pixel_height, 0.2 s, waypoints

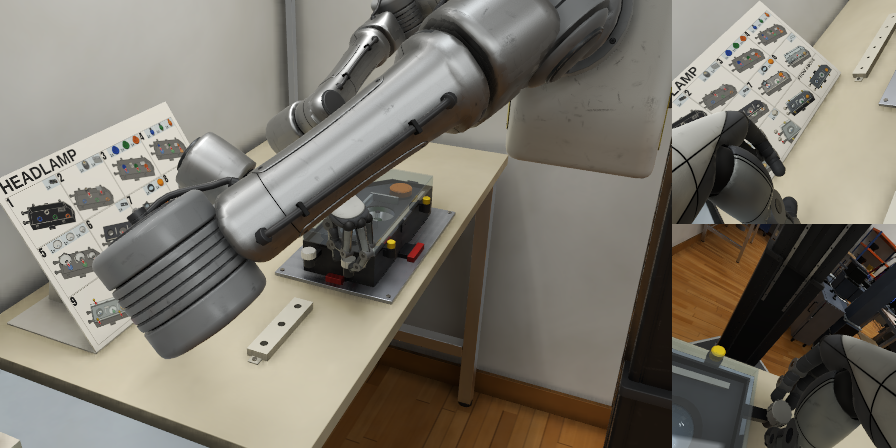R 17 612 1038, -1 100 0, 72 1 -69, 26, tips 15 28 134, 26 69 136, 7 70 135, -11 43 72. L -203 551 897, 0 100 0, 59 0 -81, 13, tips 16 -30 122, 18 -72 123, 7 -47 80, -11 -44 71. Base. Camera 694, 0 47 88, 100 1 0

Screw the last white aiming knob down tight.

R347257082500464499494t500506499i499497498m500498500r500500498 L200271143500500500499t500500500i500500500m500500499r500500500 B500500500
